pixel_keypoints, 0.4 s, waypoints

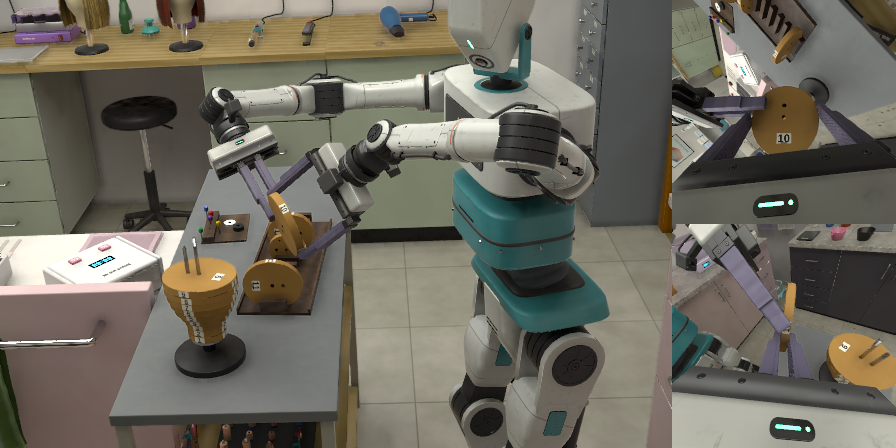R -113 -25 1668, 47 80 -36, -88 43 -19, 14. L -83 -3 1628, -66 52 54, 45 85 -26, 121. Base. Camera 994, -6 -89 -45

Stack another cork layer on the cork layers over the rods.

R412404500455467502423490498 L497443500470541502439453499 B500500500
